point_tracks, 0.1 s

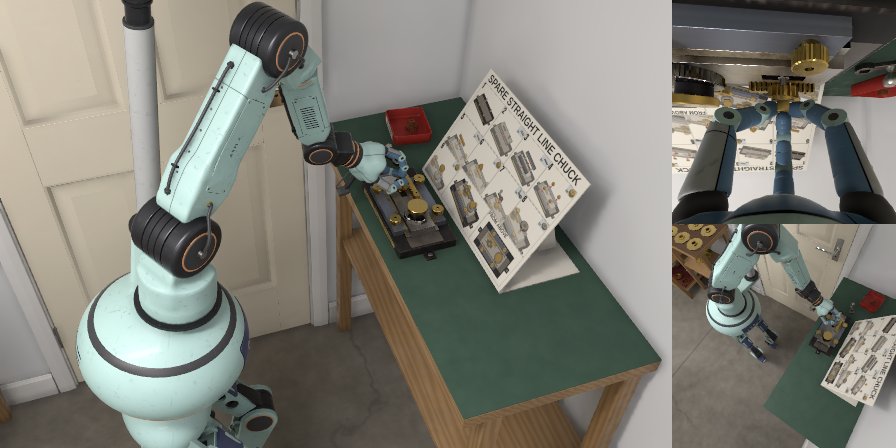R 151 -113 1728, 75 23 63, -5 -92 39, 3, tips 0 -16 145, 11 6 145, -1 0 140. Base. Camera 1215, -1 -72 -70
0: (363.1, 158.8, 1.653)
1: (401.5, 178.1, 1.724)
2: (400.6, 168.9, 1.733)
3: (0.000, -0.016, 0.145)
4: (0.011, 0.006, 0.145)
5: (-0.001, 0.000, 0.140)
base: (0.000, 0.000, 0.000)

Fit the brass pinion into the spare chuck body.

0: (363.1, 161.5, 1.658)
1: (401.2, 180.2, 1.730)
2: (400.5, 172.2, 1.738)
3: (0.000, -0.005, 0.140)
4: (0.001, -0.007, 0.136)
5: (0.001, -0.001, 0.139)
